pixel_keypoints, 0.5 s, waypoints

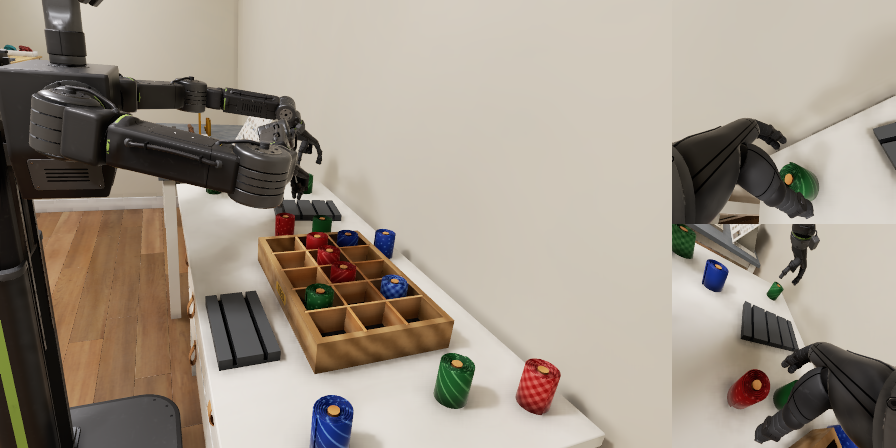R -123 -64 1140, -9 93 36, 41 -30 86, 75, tips 12 -4 105, 20 83 106, 6 83 105, -9 34 56, -18 33 50. L -95 -216 1530, -9 93 36, -78 16 -61, 74, tips 13 4 105, 20 -83 105, 5 -83 105, -9 -34 55, -18 -33 50. Base. Camera 488, 9 -93 -36

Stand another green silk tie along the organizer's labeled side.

R452410529442482532458468524t500500500m500500500r500500500l500500500 L471366533459419531479414535t500499500i500500500m500500500r500500500l501500500 B500500500
